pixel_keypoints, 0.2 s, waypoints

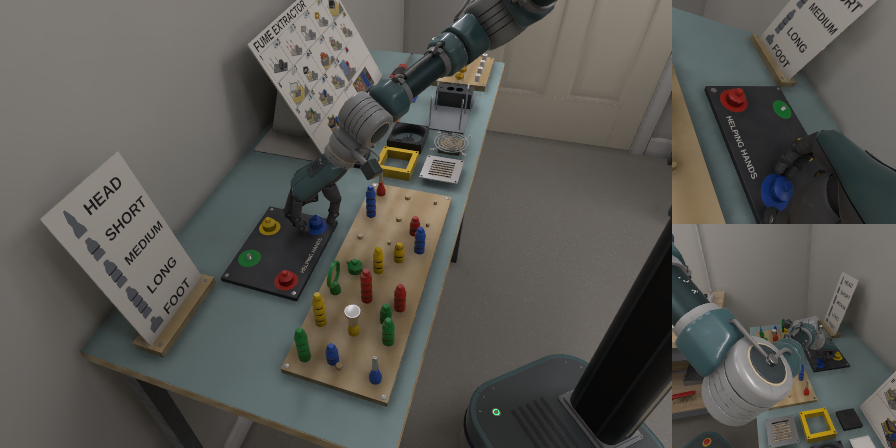R -36 -5 932, 6 71 70, -97 21 -13, 36, tips 14 21 124, 24 72 125, 7 73 125, -10 41 62, -22 40 55. Base. Camera 1487, -7 -72 -69

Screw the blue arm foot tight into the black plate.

R474420500493490500467498500t500500500i499499500m499499500r500500502l501500501 B500500500
